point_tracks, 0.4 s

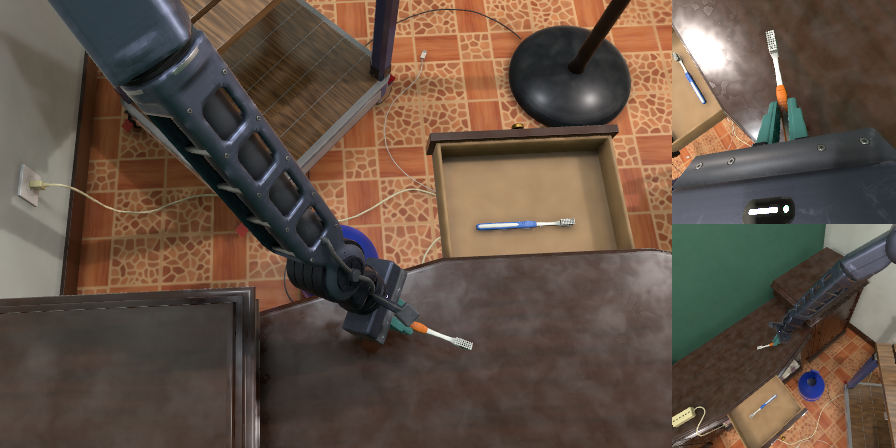R 109 152 902, 55 44 71, -35 89 -29, 13. Camera 1636, -1 -31 -95
0: (366.0, 293.2, 0.817)
1: (408.3, 311.0, 0.907)
2: (401.8, 330.7, 0.898)

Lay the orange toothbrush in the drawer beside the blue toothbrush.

0: (402.0, 222.1, 0.844)
1: (433.4, 263.5, 0.925)
2: (425.7, 272.8, 0.921)
